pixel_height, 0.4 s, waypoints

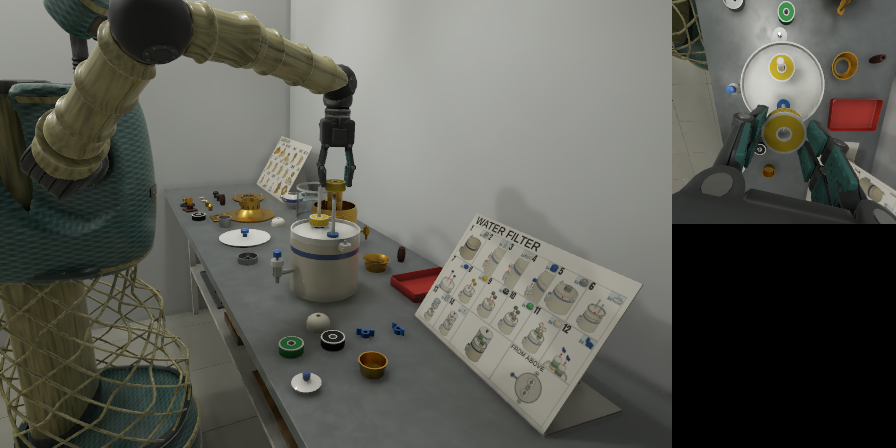R 8 230 1093, 1 100 0, 99 -1 16, 52. Base. Camera 557, 1 31 95, 100 -4 0

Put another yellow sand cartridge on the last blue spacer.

R333203260500500500490 B500500500
